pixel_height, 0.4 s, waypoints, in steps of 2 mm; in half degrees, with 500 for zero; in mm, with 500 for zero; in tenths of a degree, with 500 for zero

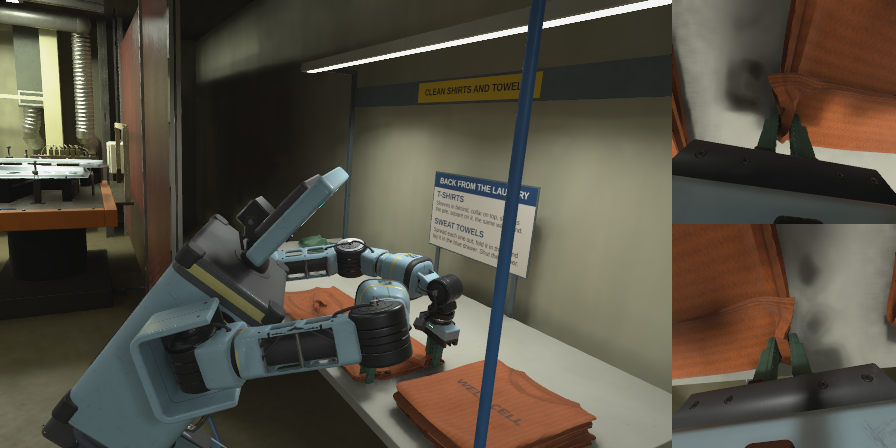R 109 589 1046, -4 99 10, 47 11 -88, 16. L 292 589 1143, -4 99 9, -46 -10 88, 16. Base. Camera 1404, 1 20 98, 100 -6 0

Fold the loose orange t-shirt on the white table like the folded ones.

R365374406499500500491 L430359406500499500492 B500500500
